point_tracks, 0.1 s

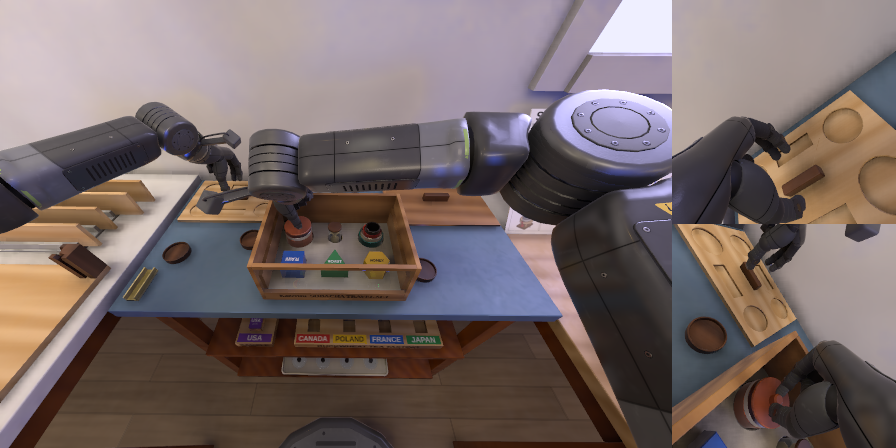R -85 -9 486, 17 64 75, -33 -68 65, 2, tips 15 34 124, 16 58 126, 7 45 63, -10 43 56, -22 42 51. L -285 -109 615, 0 69 72, -1 72 -69, 51, tips 15 -16 125, 23 -83 126, 6 -82 125, -10 -40 66, -21 -39 60. Base. Head 0 32. Camera 430, 0 -69 -72
0: (275.1, 174.4, 0.396)
1: (296.8, 222.1, 0.479)
2: (294.6, 215.4, 0.493)
3: (0.015, 0.034, 0.124)
4: (0.016, 0.058, 0.126)
5: (0.007, 0.045, 0.063)
6: (-0.010, 0.043, 0.056)
7: (-0.022, 0.042, 0.051)
10: (214.3, 141.4, 0.529)
11: (226.7, 191.3, 0.591)
12: (235.4, 175.8, 0.640)
13: (0.015, -0.016, 0.125)
14: (0.023, -0.083, 0.126)
15: (0.006, -0.082, 0.125)
16: (-0.010, -0.040, 0.066)
17: (-0.021, -0.039, 0.060)
base: (0.000, 0.000, 0.000)
head: (-0.002, 0.561)

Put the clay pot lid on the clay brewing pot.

0: (275.6, 176.9, 0.400)
1: (297.0, 223.5, 0.483)
2: (295.0, 217.3, 0.496)
3: (0.017, 0.049, 0.119)
4: (0.019, 0.042, 0.120)
5: (0.007, 0.045, 0.062)
6: (-0.011, 0.042, 0.056)
10: (214.2, 141.4, 0.529)
11: (227.9, 189.0, 0.597)
12: (234.3, 177.6, 0.633)
13: (0.015, -0.025, 0.125)
14: (0.023, -0.071, 0.126)
15: (0.006, -0.070, 0.125)
16: (-0.010, -0.041, 0.066)
head: (-0.003, 0.559)
